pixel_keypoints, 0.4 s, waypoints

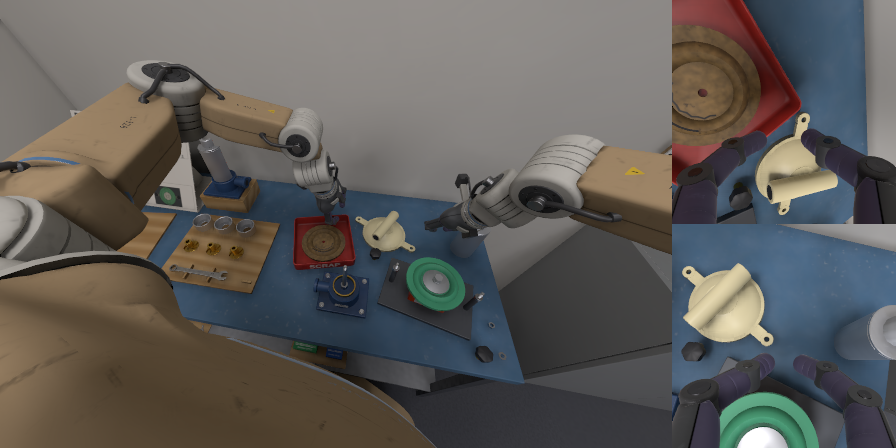R 261 11 568, 1 20 98, 100 -2 -1, 15, tips 0 -16 146, 0 16 147. L 9 -38 673, 23 31 92, 38 -90 21, 28, tips 0 23 146, 0 -22 147. Base. Head 32 50. Camera 605, 0 -64 -77

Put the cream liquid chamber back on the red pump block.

R631489498598505498609506499t500500500i500500500 L492453498505471497500488500t500500500i500500500 B522447440
